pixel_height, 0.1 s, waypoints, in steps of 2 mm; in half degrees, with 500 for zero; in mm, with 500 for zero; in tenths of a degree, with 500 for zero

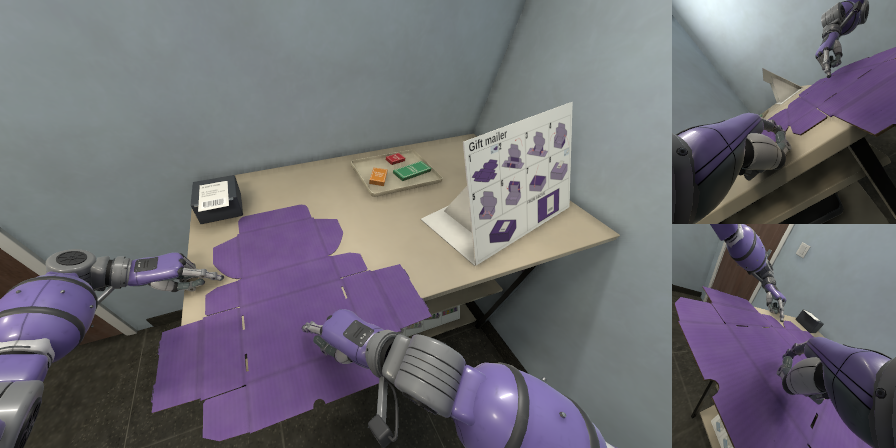R -5 524 182, -18 97 16, -72 -23 65, 0, tips 32 78 95, 29 110 121, 5 41 64, -10 38 59. L -330 553 332, 41 90 15, -84 44 -31, 0, tips 33 -79 94, 29 -110 122, 5 -40 64, -10 -38 59. Base. Camera 1358, 0 72 70, 100 0 0

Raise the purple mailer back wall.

R324358414498501498500t501500500i500500500m500500500r500499500 L197285402500500501500t500499500i500501500m500500500r500500500 B500500500
